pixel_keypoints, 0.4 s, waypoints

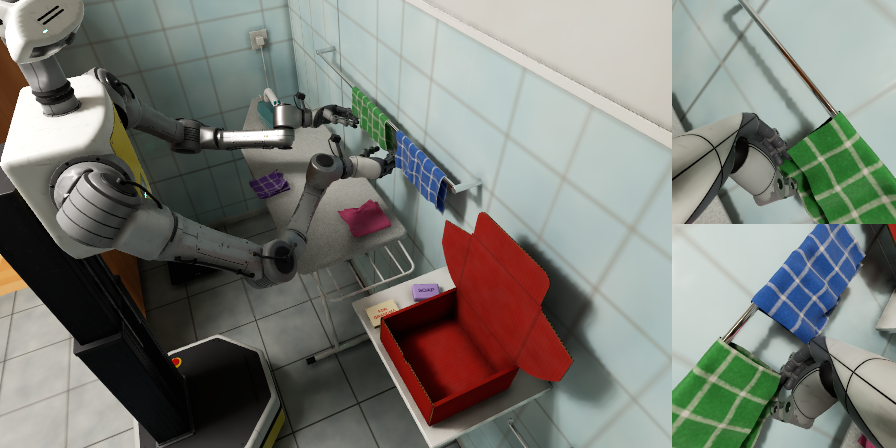R 144 -223 1312, 42 -50 76, 89 40 -23, 26, tips 15 30 134, 25 71 135, 7 71 135, -11 72 131. L 60 -348 1437, 91 36 -18, -36 53 -77, 26, tips 15 -29 134, 25 -72 136, 7 -72 135, -11 -73 131. Base. Camera 999, -6 -71 -70

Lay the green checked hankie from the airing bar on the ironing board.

R532400482540374482551381484t500500500 L485315484515335487519330482t500500500i500500500r500500500 B500500500
